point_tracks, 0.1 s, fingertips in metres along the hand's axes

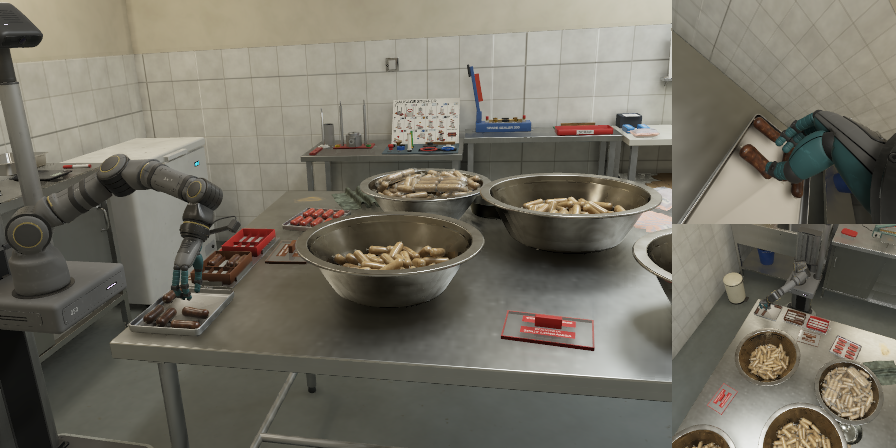R -313 146 1267, 5 95 31, -38 30 -87, 24, tips 13 21 105, 18 58 105, 3 58 105. Base. Camera 1433, -6 -95 -30
0: (183.7, 238.3, 1.231)
1: (196.9, 286.4, 1.287)
2: (184.7, 294.6, 1.248)
3 thumb: (0.013, 0.021, 0.105)
4 index: (0.018, 0.058, 0.105)
5 middle: (0.003, 0.058, 0.105)
base: (0.000, 0.000, 0.000)

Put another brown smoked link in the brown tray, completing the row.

0: (183.9, 240.3, 1.233)
1: (197.2, 288.2, 1.289)
2: (185.0, 296.6, 1.250)
